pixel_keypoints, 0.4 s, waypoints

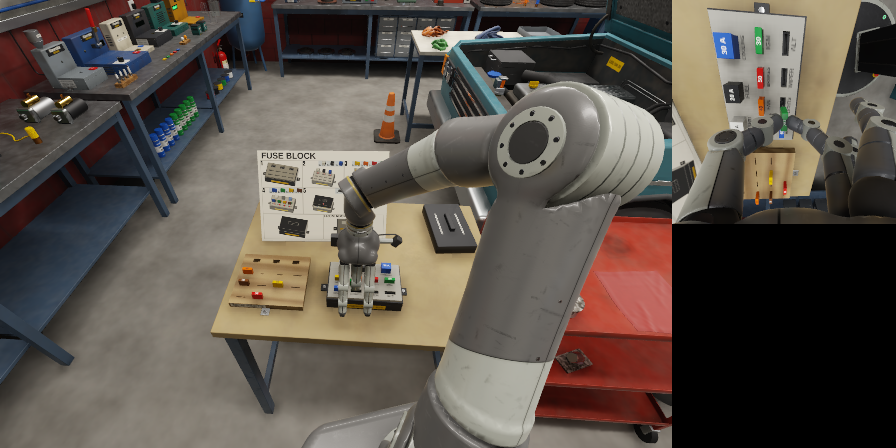R 52 142 829, 0 75 66, -6 66 -75, 2, tips 0 -13 175, 30 94 176, 0 13 177, -30 100 175. Camera 791, 0 -72 -70

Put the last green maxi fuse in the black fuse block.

R522535510520578505519585512t500519490i500500500m500469483r500499500
